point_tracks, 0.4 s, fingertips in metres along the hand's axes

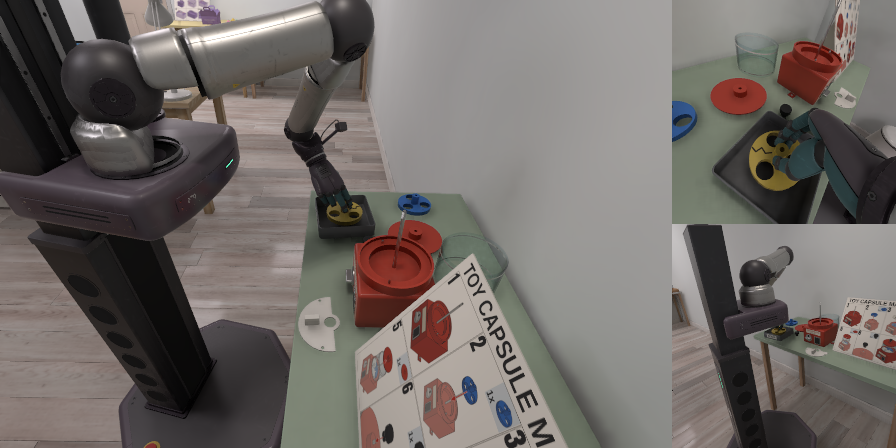R 24 -56 904, 34 66 67, 33 59 -74, 14, tips 15 31 124, 24 58 125, 6 60 126, -10 43 56, -22 42 51. Base. Camera 1293, 3 -79 -61
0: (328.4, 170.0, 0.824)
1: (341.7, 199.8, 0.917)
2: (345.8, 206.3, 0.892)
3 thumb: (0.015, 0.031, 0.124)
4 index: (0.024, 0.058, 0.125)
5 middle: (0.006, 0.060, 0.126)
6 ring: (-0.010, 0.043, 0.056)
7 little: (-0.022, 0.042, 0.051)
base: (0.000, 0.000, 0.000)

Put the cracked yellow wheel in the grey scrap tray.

0: (328.5, 176.6, 0.836)
1: (341.6, 207.1, 0.923)
2: (344.1, 211.0, 0.908)
3 thumb: (0.017, 0.048, 0.119)
4 index: (0.023, 0.051, 0.123)
5 middle: (0.006, 0.050, 0.121)
6 ring: (-0.011, 0.043, 0.056)
7 little: (-0.021, 0.041, 0.052)
